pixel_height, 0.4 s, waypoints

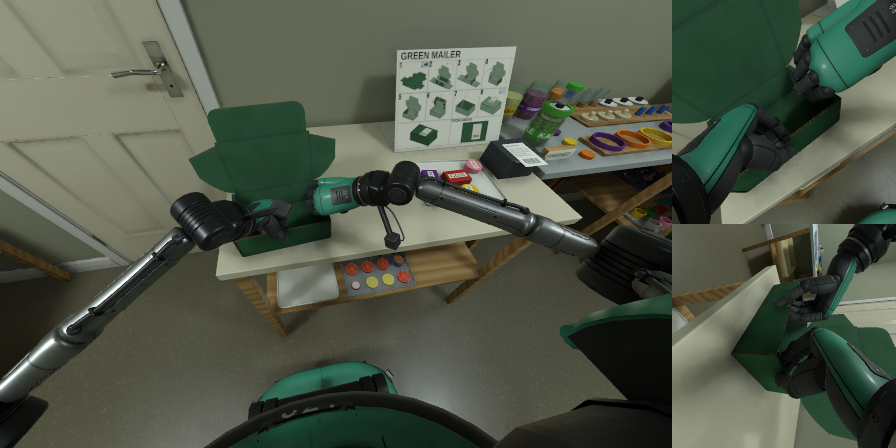R -19 412 370, -21 77 60, -96 -7 -26, 6, tips 13 37 124, 21 56 125, 4 58 125, -12 52 120, -28 55 109. L -109 426 295, 28 96 0, 4 -1 -100, 0, tips 16 -41 124, 22 -54 123, 4 -51 125, -11 -47 120, -28 -51 109. Base. Head -11 45. Camera 479, 2 79 61, 100 -3 0

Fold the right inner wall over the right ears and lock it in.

R324210049498501498494t503510497i500494499m500498499r500500501l500499500 L283235048499500500501t495472485i498516492m500505498r500503499l500500500 B500500500 E505500
